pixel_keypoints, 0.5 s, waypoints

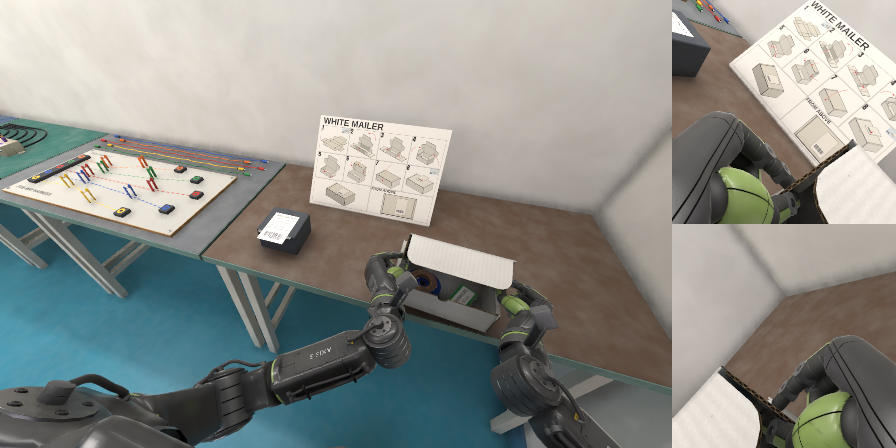R 351 126 549, -11 -43 90, 99 -7 9, 0, tips 18 37 124, 17 60 126, 7 45 62, -10 42 56, -22 42 51. L 154 81 603, 71 -23 67, 67 49 -55, 0, tips 15 -41 124, 17 -55 126, 6 -45 63, -10 -42 56, -22 -41 51. Base. Head 18 42. Camera 1426, 0 -74 -67

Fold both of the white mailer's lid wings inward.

R740691422668618431686613442t497484501i498514500m500499510r500498508l501498506 L534579508569557506562550506t504473487i506532483m500500500r500499500l500499500 B500500500
